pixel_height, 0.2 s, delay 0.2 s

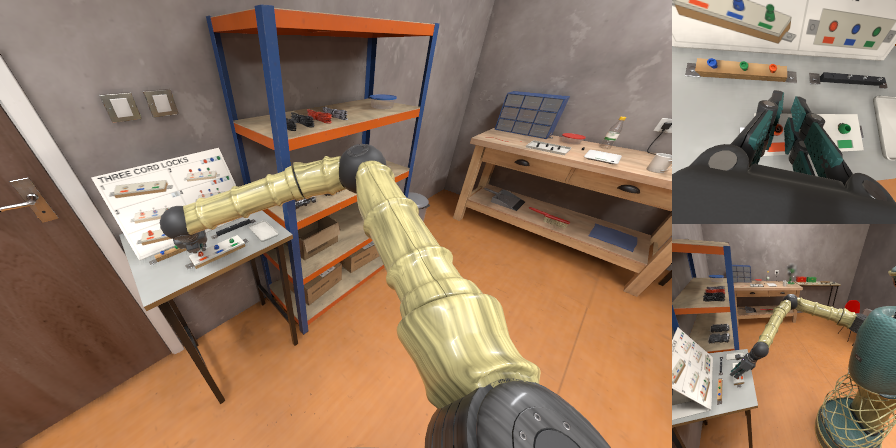R -469 545 667, -30 77 57, 89 0 46, 14. Camera 606, 0 57 82, 100 0 0

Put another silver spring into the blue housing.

R196242067500500500501
